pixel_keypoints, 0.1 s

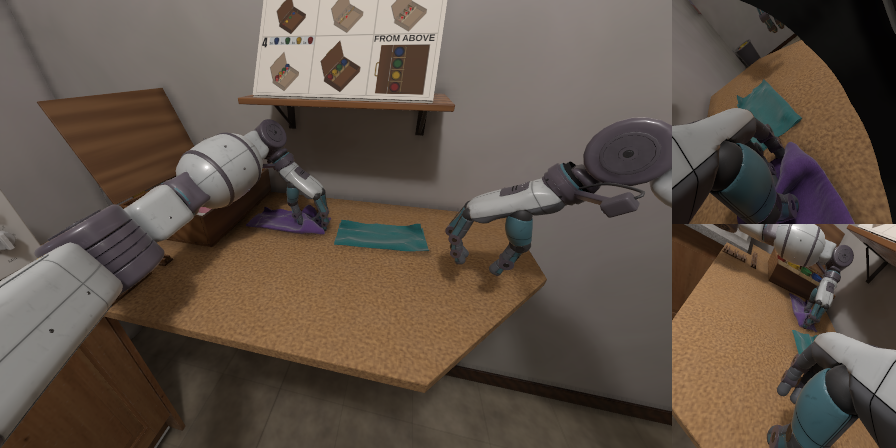R 269 67 503, 0 85 53, -80 -32 51, 40, tips 21 28 153, 30 88 155, 6 88 154. L -84 -10 797, -1 84 55, -95 -17 25, 34, tips 22 -36 153, 30 -113 155, 6 -69 155. Base. Head 10 32. Camera 1328, 0 -85 -52

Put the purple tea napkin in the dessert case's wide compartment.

R660467503657561502624543502t500500500i500500500m500500500 L468440504463493502478497505t500497500i500501500m500506499 B500500500 E499500
